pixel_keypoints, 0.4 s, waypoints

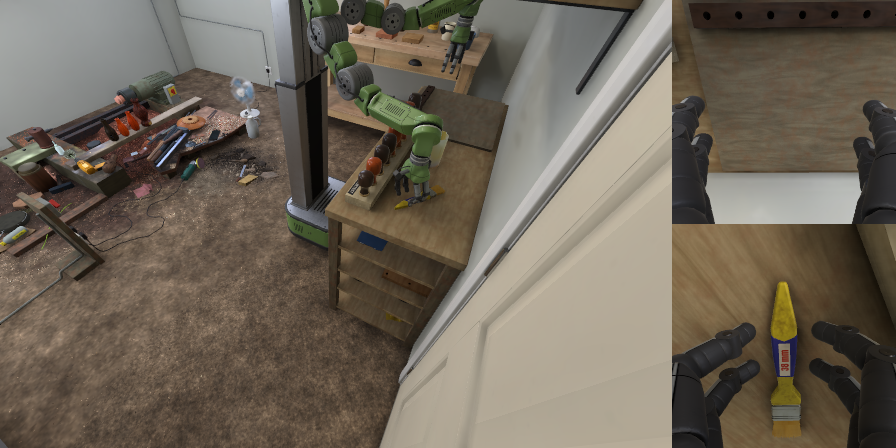R 258 -99 990, -2 67 75, -49 -65 57, 46, tips 19 -31 147, 18 31 147, -18 31 146, -18 -31 147. L 524 -719 1265, -2 66 75, 50 -64 58, 126, tips 19 74 147, 18 -74 147, -18 -74 147, -18 74 147. Base. Camera 1514, 1 -66 -75

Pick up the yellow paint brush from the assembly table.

R577426521575472522566458516t500505500i500495500m500495500r500505500 L623215500618254500610269500t500500500i500501500m500500500r500500500 B500500500
